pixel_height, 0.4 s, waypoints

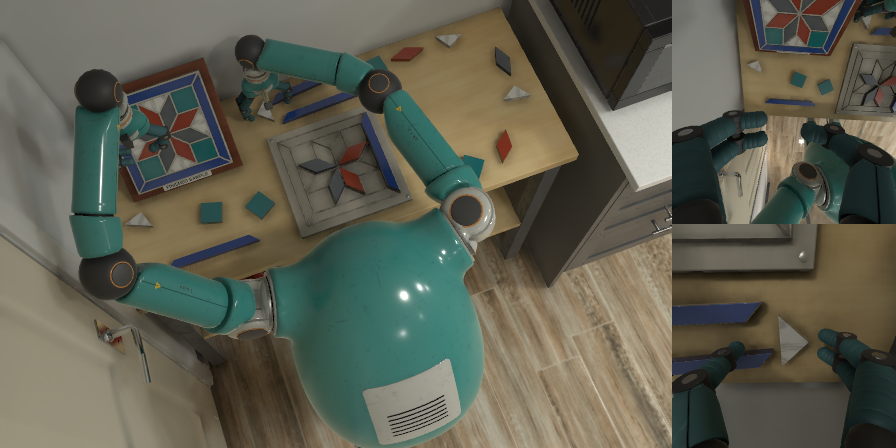R -273 1621 944, 0 100 -1, -93 0 -37, 82, tips 0 -53 146, 12 45 146, -12 46 146. L -454 1281 650, 0 100 1, 94 0 34, 32, tips 0 25 129, 12 -24 131, -12 -24 131. Base. Camera 1649, -6 93 36, 100 6 0

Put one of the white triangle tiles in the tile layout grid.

R261106030500500500469t500514492i500481484m500480484 L141153368500500500499t500500500i500500500m500500500
